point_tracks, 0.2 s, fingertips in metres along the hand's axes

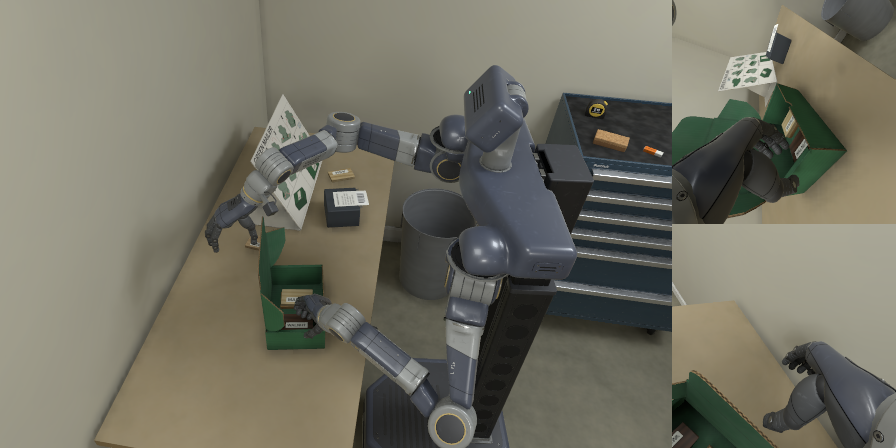R -252 47 1348, -2 74 67, -97 16 -20, 78, tips 15 0 125, 21 93 126, 4 94 126, -13 94 122, -27 93 108. L -73 262 1407, -52 58 62, 0 73 -68, 41, tips 15 -19 124, 21 -75 125, 4 -75 126, -13 -76 122, -28 -78 109. Base. Camera 1241, 2 -74 -68
0: (228.7, 205.3, 1.267)
1: (253.5, 238.7, 1.358)
2: (214.0, 245.1, 1.338)
3 thumb: (0.015, 0.000, 0.125)
4 index: (0.021, 0.093, 0.126)
5 middle: (0.004, 0.094, 0.126)
6 ring: (-0.013, 0.094, 0.122)
7 little: (-0.027, 0.093, 0.108)
10: (330.8, 300.9, 1.332)
11: (306.5, 333.9, 1.386)
12: (307.4, 313.8, 1.428)
13 thumb: (0.015, -0.019, 0.124)
14 index: (0.021, -0.075, 0.125)
15 middle: (0.004, -0.075, 0.126)
16 ring: (-0.013, -0.076, 0.122)
17 little: (-0.028, -0.078, 0.109)
base: (0.000, 0.000, 0.000)

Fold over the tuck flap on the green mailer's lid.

0: (228.6, 205.4, 1.266)
1: (253.6, 238.7, 1.357)
2: (213.9, 245.2, 1.337)
3 thumb: (0.015, 0.000, 0.124)
4 index: (0.021, 0.094, 0.126)
6 ring: (-0.013, 0.094, 0.121)
7 little: (-0.027, 0.095, 0.108)
10: (329.9, 307.1, 1.340)
11: (305.9, 338.1, 1.397)
12: (306.6, 321.0, 1.432)
13 thumb: (0.015, -0.023, 0.125)
14 index: (0.021, -0.070, 0.125)
15 middle: (0.004, -0.069, 0.126)
16 ring: (-0.012, -0.071, 0.122)
17 little: (-0.028, -0.071, 0.109)
